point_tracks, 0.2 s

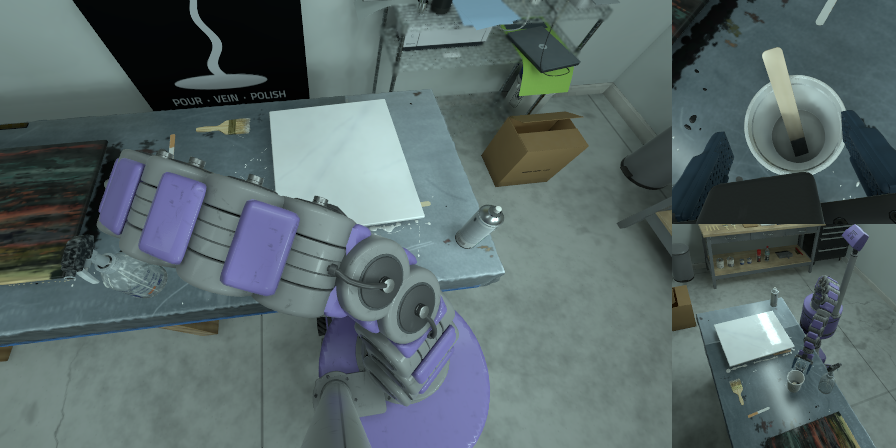R -465 -85 728, -50 -7 87, 66 -67 33, 94. Base. Camera 806, 0 -44 -90
0: (154.7, 188.9, 0.624)
1: (138.4, 204.9, 0.709)
2: (176.2, 177.2, 0.746)
base: (0.000, 0.000, 0.000)

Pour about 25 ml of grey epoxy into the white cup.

0: (166.7, 208.4, 0.621)
1: (148.8, 216.7, 0.708)
2: (188.0, 190.3, 0.741)
